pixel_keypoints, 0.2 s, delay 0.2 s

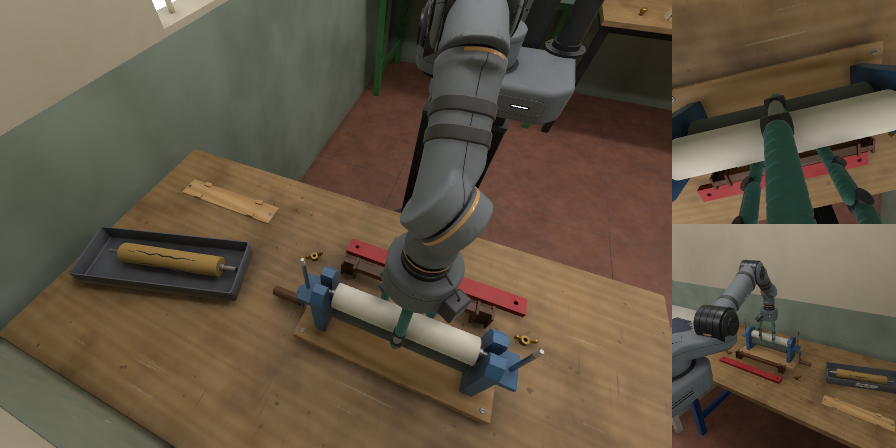R 122 167 571, 3 61 79, -99 10 -4, 84. Base. Camera 690, -2 -60 -80

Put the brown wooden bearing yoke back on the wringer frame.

R580583469 B500500500
